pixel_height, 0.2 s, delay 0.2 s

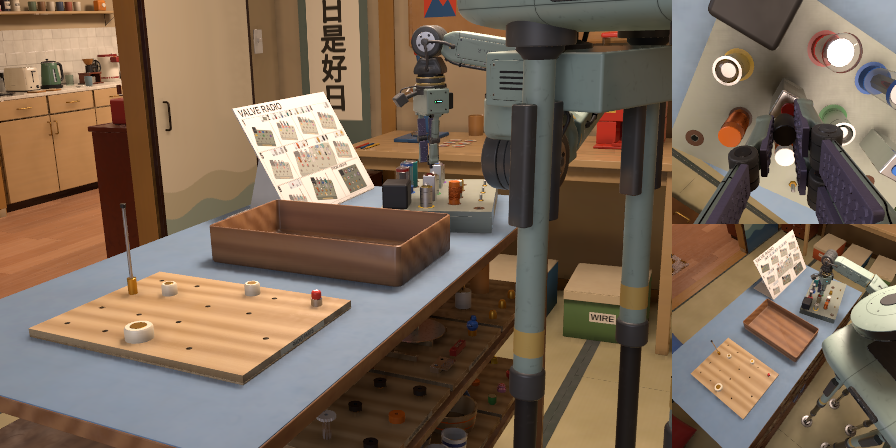R 200 285 1681, 0 100 -1, -27 1 96, 14. Base. Camera 439, -1 25 97, 100 4 0

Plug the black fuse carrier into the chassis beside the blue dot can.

R448150147501500499486 B500500500
